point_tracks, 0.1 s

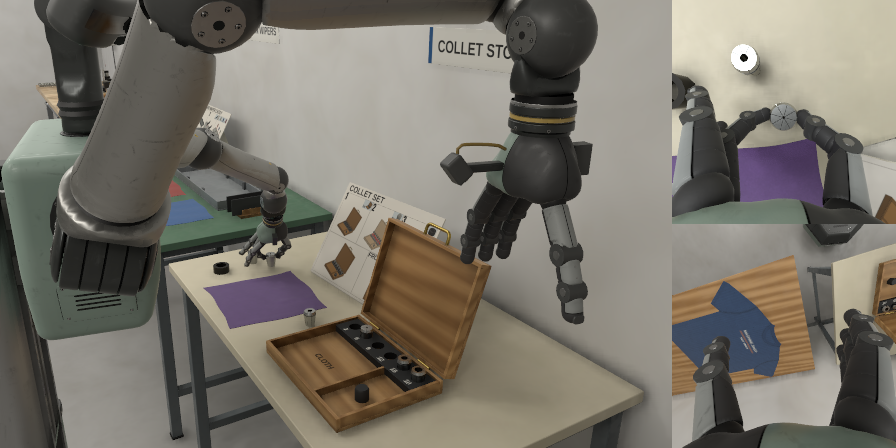R 192 50 628, 0 94 34, -32 -32 89, 126, tips 0 -75 145, 23 74 147, 0 74 147, -23 74 147. L -202 96 1917, -10 71 70, 97 -9 23, 27, tips 0 22 144, 23 -88 141, 0 -22 146, -23 -78 145. Base. Camera 788, -1 -94 -34
0: (536.3, 157.3, 0.587)
1: (570.9, 303.7, 0.563)
2: (485.3, 246.9, 0.693)
3: (0.000, -0.075, 0.145)
4: (0.023, 0.074, 0.147)
5: (0.000, 0.074, 0.147)
6: (-0.023, 0.074, 0.147)
10: (271.4, 226.9, 1.833)
11: (277.5, 253.2, 1.922)
12: (262.7, 254.7, 1.912)
13: (0.000, 0.022, 0.144)
14: (0.023, -0.088, 0.141)
15: (0.000, -0.022, 0.146)
16: (-0.023, -0.078, 0.145)
base: (0.000, 0.000, 0.000)

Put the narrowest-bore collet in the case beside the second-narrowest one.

0: (535.9, 157.2, 0.587)
1: (570.3, 303.8, 0.563)
2: (484.8, 246.7, 0.693)
10: (271.8, 216.8, 1.818)
11: (275.7, 244.1, 1.905)
12: (265.4, 245.0, 1.898)
13: (0.000, 0.008, 0.140)
14: (0.023, -0.089, 0.141)
15: (0.000, 0.000, 0.138)
